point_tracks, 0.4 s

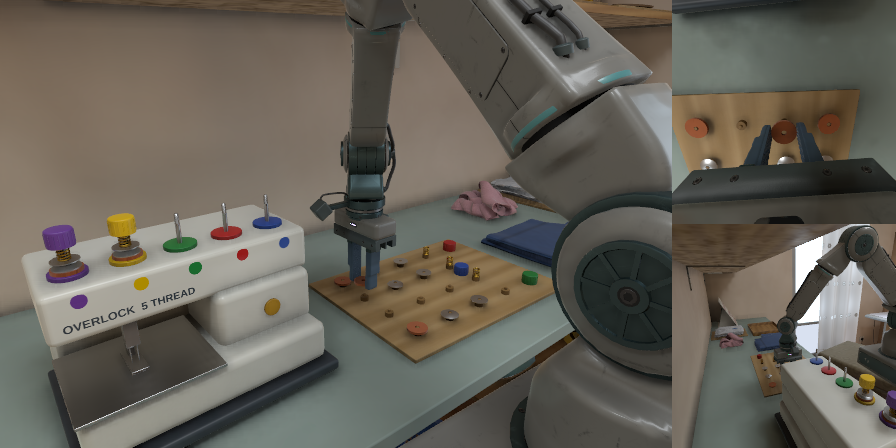R 48 96 808, 1 94 34, -62 -27 74, 32. Base. Camera 418, -2 -94 -34
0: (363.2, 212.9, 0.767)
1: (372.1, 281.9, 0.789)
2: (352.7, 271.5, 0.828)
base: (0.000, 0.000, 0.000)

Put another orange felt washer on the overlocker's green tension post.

0: (347.3, 167.0, 0.710)
1: (355.8, 242.0, 0.734)
2: (339.0, 234.5, 0.767)
